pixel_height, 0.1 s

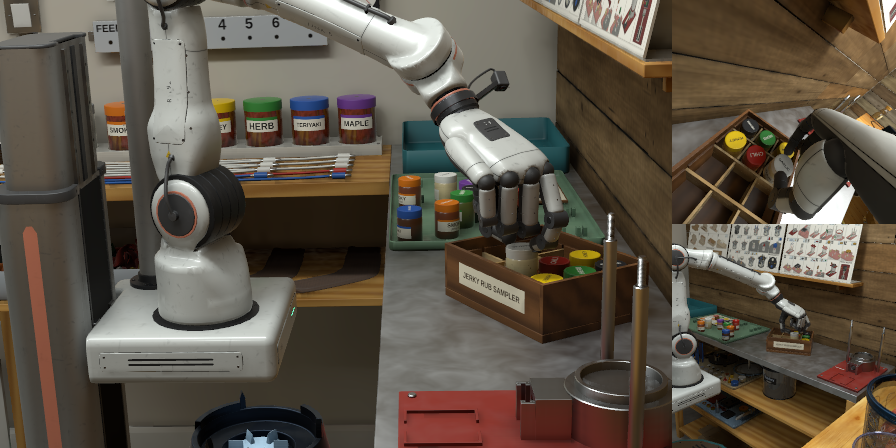R 229 413 1340, 10 99 0, 53 -6 -85, 19, tips 24 39 156, 24 94 157, 9 64 89, -14 61 80, -31 59 73. Base. Camera 509, -1 26 96, 100 4 0

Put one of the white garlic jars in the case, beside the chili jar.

R521263076500500500485t502522491i504479490m500500500r500500499l501500500 B500500500
